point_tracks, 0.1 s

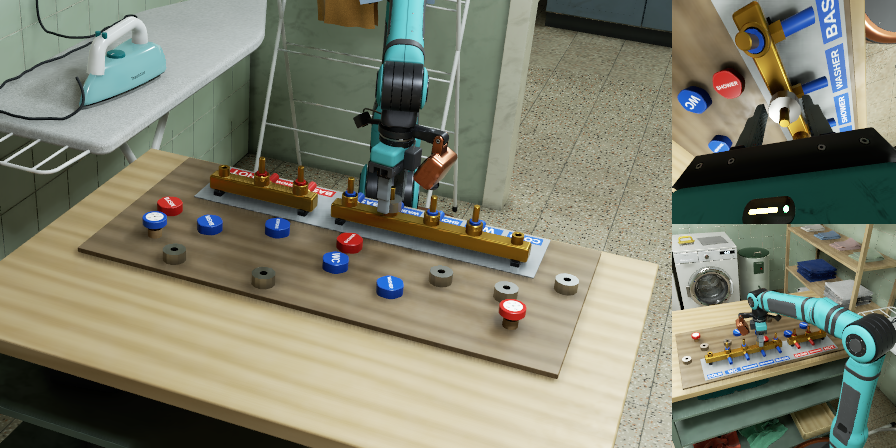R 101 -43 2003, -6 87 48, 50 -39 77, 49. Base. Camera 1004, 6 -87 -48
0: (395.7, 139.7, 1.945)
1: (381.2, 206.4, 1.976)
2: (398.6, 192.4, 2.030)
base: (0.000, 0.000, 0.000)

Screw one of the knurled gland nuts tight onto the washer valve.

0: (395.7, 139.8, 1.946)
1: (383.5, 207.2, 1.975)
2: (396.2, 191.8, 2.032)
